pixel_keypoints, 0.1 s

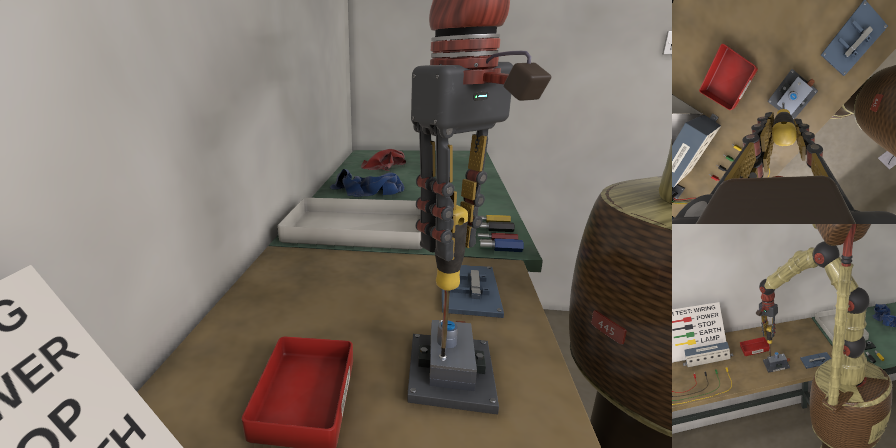R 132 10 475, 4 93 37, 89 -21 42, 31. Camera 412, -4 -93 -36

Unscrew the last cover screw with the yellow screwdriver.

R620355505611519510617509497
